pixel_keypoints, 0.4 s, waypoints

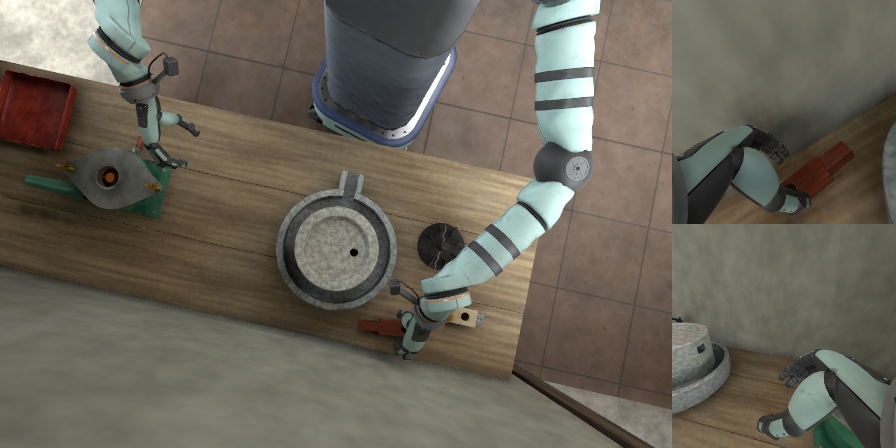R -275 -141 901, 56 29 78, -39 92 -6, 48, tips 12 9 105, 18 70 105, 3 70 105. L 131 220 1010, -22 4 97, 9 -99 6, 48, tips 13 -9 105, 17 -69 105, 4 -69 105. Base. Camera 1076, 1 -6 -100

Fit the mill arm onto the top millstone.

R294340500360357500343411500t500500500i500500500m500500500 L579669534558632530556676531t500495500i500504500m500504500 B500500500
